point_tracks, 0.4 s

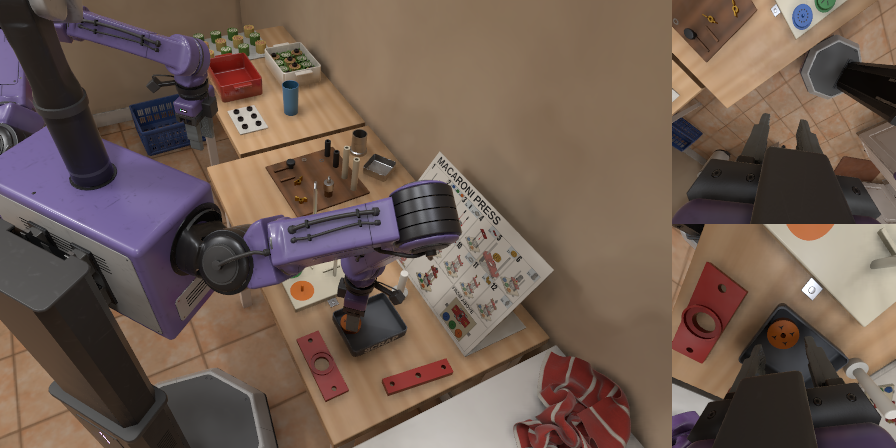R 46 216 1144, -5 67 74, 25 -71 66, 57. L -317 -203 1136, -5 67 74, -32 69 -65, 40. Base. Camera 1825, 5 -67 -74
0: (358.6, 284.3, 1.056)
1: (350.6, 327.3, 1.119)
2: (357.7, 300.3, 1.170)
10: (192.9, 93.1, 1.047)
11: (194.9, 144.7, 1.117)
12: (207.5, 130.2, 1.155)
base: (0.000, 0.000, 0.000)

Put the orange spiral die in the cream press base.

0: (358.2, 287.4, 1.064)
1: (350.1, 329.7, 1.127)
2: (357.4, 302.9, 1.178)
